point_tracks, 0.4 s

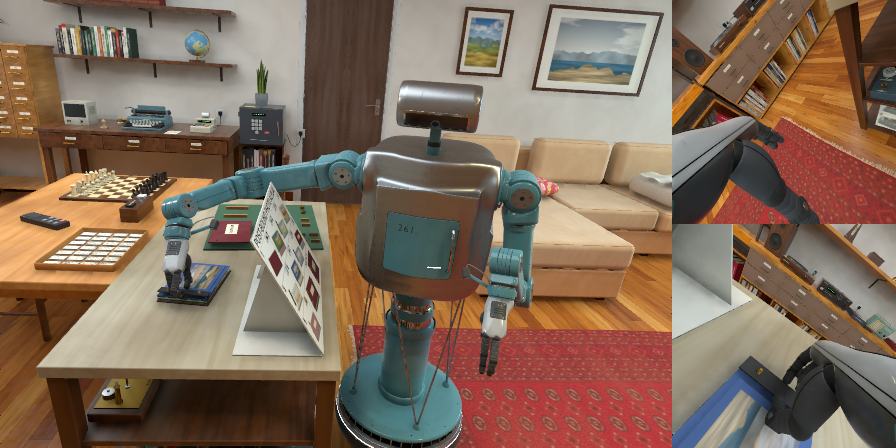R -384 176 1066, 6 93 35, -5 36 -93, 10, tips 18 29 107, 18 63 108, 6 45 64. L 359 307 1020, -2 86 50, 27 -48 83, 96, tips 15 12 123, 21 -106 124, 4 -106 125. Base. Camera 1388, 6 -93 -36
0: (173.6, 249.5, 1.023)
1: (184.9, 289.9, 1.080)
2: (180.4, 295.9, 1.052)
3: (0.018, 0.029, 0.107)
4: (0.018, 0.063, 0.108)
5: (0.006, 0.045, 0.064)
10: (493.6, 312.5, 0.960)
11: (483.0, 333.3, 1.068)
12: (484.0, 368.5, 0.972)
13: (0.015, 0.012, 0.123)
14: (0.021, -0.106, 0.124)
15: (0.004, -0.106, 0.125)
base: (0.000, 0.000, 0.000)

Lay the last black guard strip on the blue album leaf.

0: (172.9, 250.7, 1.021)
1: (184.4, 290.8, 1.078)
2: (180.5, 296.3, 1.054)
3: (0.018, 0.031, 0.105)
4: (0.019, 0.059, 0.107)
5: (0.007, 0.045, 0.064)
10: (493.6, 312.4, 0.960)
11: (483.0, 333.3, 1.069)
12: (484.0, 368.5, 0.972)
